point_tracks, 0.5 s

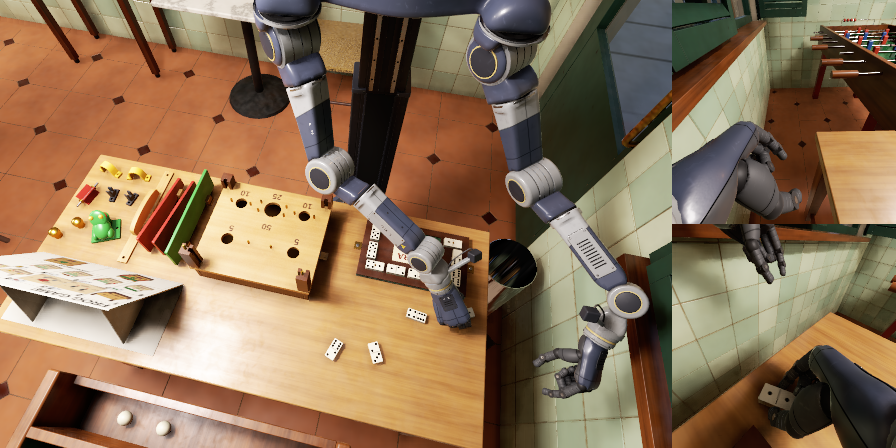R 335 236 1011, 44 35 83, 19 86 -47, 14, tips 15 26 125, 15 65 126, 6 43 74, -10 40 67, -21 39 60. L 458 337 849, -58 43 69, -8 -87 48, 26, tips 15 -18 124, 15 -76 126, 6 -43 74, -10 -41 66, -21 -39 60. Base. Camera 1789, 2 -48 -88
0: (454.3, 305.2, 0.912)
1: (460.5, 306.8, 1.019)
2: (465.0, 319.3, 1.004)
3: (0.015, 0.026, 0.125)
4: (0.015, 0.065, 0.126)
5: (0.006, 0.043, 0.074)
6: (-0.010, 0.040, 0.067)
7: (-0.021, 0.039, 0.060)
10: (600.4, 366.2, 0.765)
11: (539.5, 364.8, 0.860)
12: (546.6, 387.1, 0.838)
13: (0.015, -0.018, 0.124)
14: (0.015, -0.076, 0.126)
15: (0.006, -0.043, 0.074)
16: (-0.010, -0.041, 0.066)
17: (-0.021, -0.039, 0.060)
base: (0.000, 0.000, 0.000)

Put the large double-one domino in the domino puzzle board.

0: (454.6, 305.2, 0.912)
1: (461.7, 309.4, 1.016)
2: (464.3, 316.8, 1.007)
3: (0.016, 0.040, 0.121)
4: (0.017, 0.050, 0.122)
5: (0.006, 0.043, 0.071)
6: (-0.010, 0.040, 0.064)
7: (-0.020, 0.039, 0.057)
10: (600.4, 366.3, 0.766)
11: (539.5, 365.0, 0.860)
12: (546.6, 387.1, 0.838)
13: (0.015, -0.019, 0.124)
14: (0.015, -0.075, 0.126)
15: (0.006, -0.043, 0.075)
